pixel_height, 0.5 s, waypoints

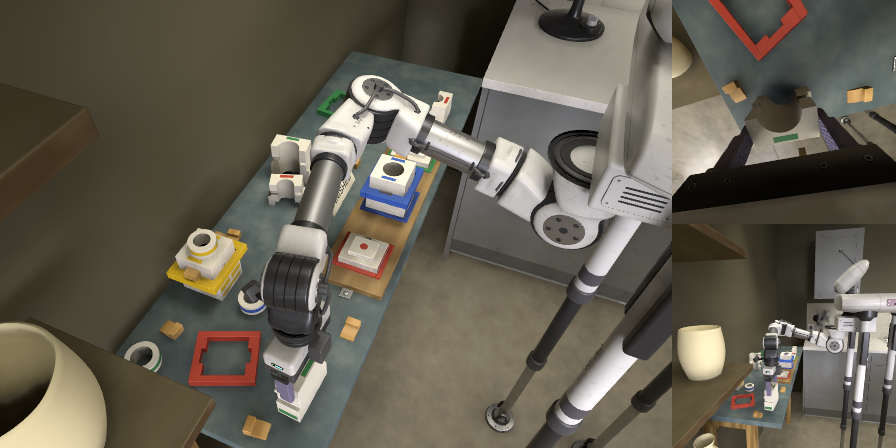R -56 737 367, 0 100 -1, 44 0 90, 82. Base. Camera 830, 0 74 67, 100 0 0

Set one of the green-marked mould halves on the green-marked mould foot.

R320298167500516500490 B500500500
